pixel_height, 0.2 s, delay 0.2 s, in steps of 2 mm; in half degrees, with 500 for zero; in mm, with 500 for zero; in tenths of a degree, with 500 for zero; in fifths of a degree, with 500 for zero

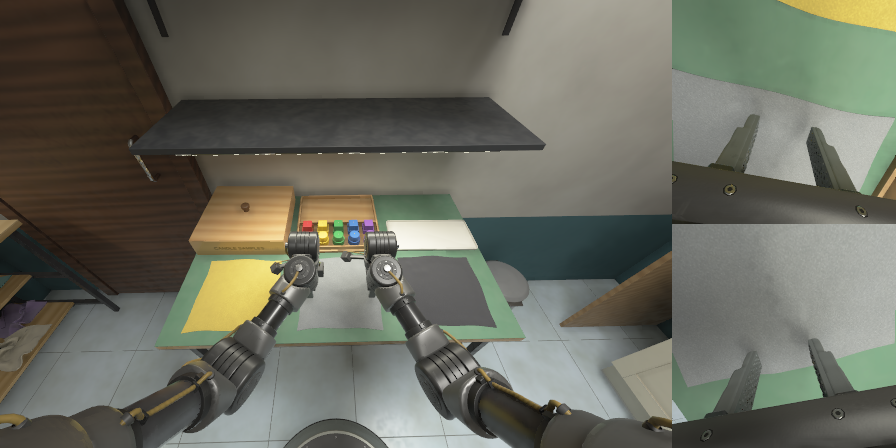R 110 703 413, 0 100 4, 0 -4 100, 50. L -80 702 411, 0 100 3, 0 -3 100, 50. Base. Head 0 46. Camera 1515, 0 72 70, 100 0 0

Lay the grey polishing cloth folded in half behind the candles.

R370287399496500500500 L310287399496500500500 B500500500 E500500
